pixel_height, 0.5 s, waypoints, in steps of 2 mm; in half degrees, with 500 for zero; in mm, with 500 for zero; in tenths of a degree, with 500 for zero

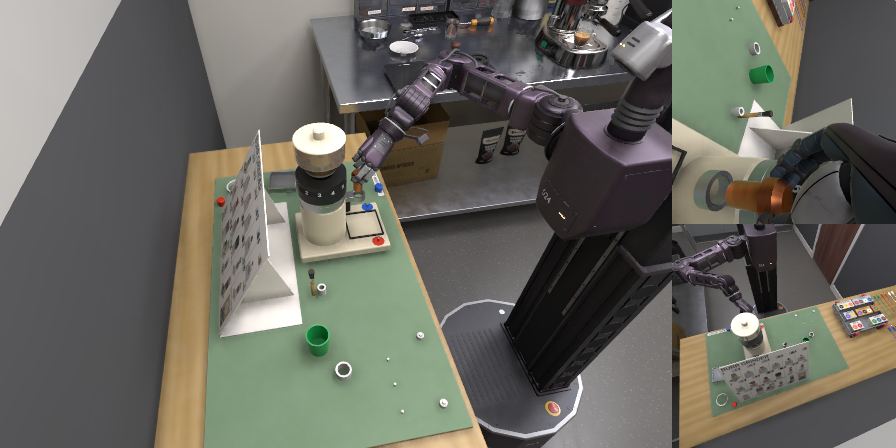R 44 642 769, -54 82 19, -34 0 -94, 26, tips 13 20 104, 21 58 105, 5 59 105, -9 36 47, -19 36 43. Base. Camera 1665, -2 73 69, 100 2 0

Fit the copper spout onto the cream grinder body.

R359177505500500498486t503518495i498491498m500491497r500500500l500500500 B500500500
